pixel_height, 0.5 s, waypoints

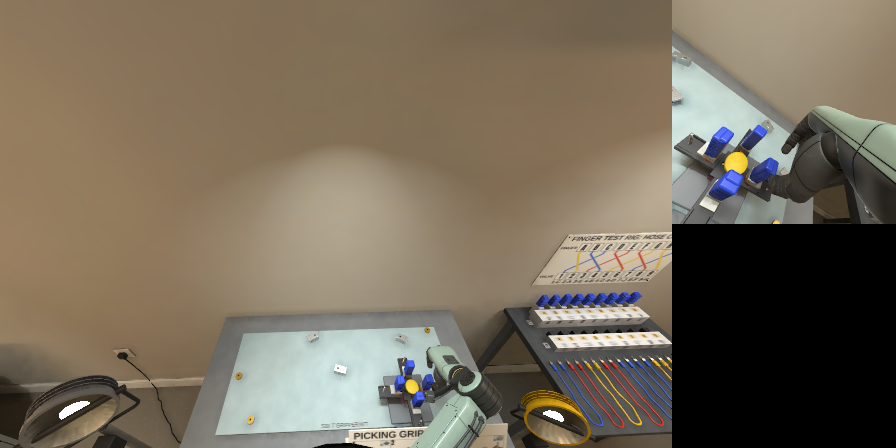R 318 868 344, 4 100 3, 0 -3 100, 24, tips 20 26 148, 20 87 149, 8 52 89, -13 48 79. Base. Camera 1070, 0 60 80, 100 0 0

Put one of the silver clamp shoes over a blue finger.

R450358185498532504501t499500500i500500500m500500499r500500500
